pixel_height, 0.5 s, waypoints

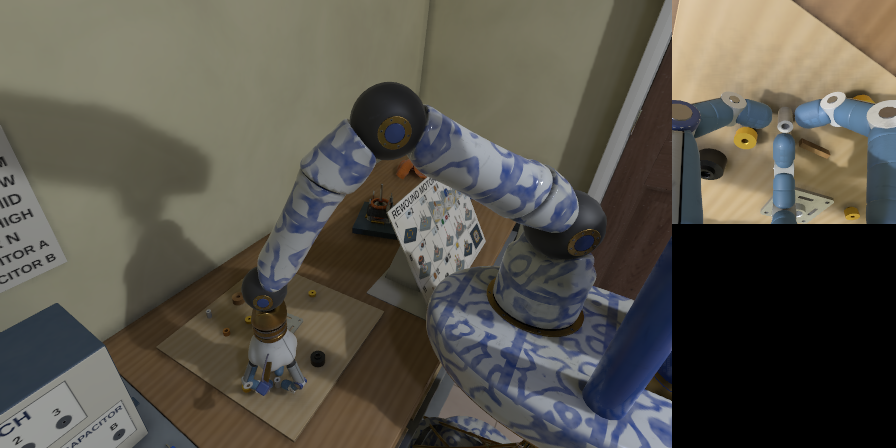R -119 660 458, 0 100 0, -86 0 52, 21, tips 0 -19 132, 16 9 132, -16 9 133. Base. Camera 681, 0 53 85, 100 0 0

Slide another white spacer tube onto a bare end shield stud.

R277383016500500500494t500505500i496498500m504497500 B500500500
